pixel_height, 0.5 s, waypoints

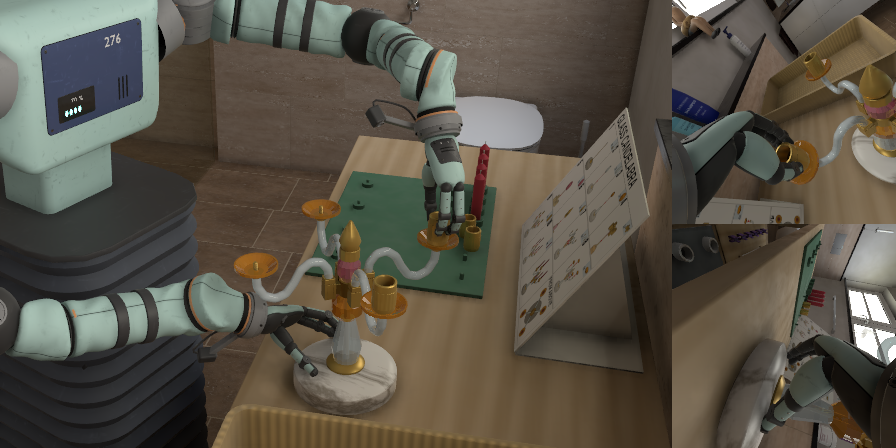R 1 782 1038, 74 59 -32, 45 -8 89, 80, tips 2 -6 103, 13 88 104, 3 85 105. L 155 571 1061, -3 100 0, -35 -1 93, 22, tips 13 -21 104, 20 -56 105, 5 -56 105. Base. Camera 818, 1 48 88, 100 -2 0

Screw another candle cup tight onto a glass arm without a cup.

R322357030499501501499t510500501i505497501m501499500 L438221247497586499486t500484495i499507498m500509497 B500500500
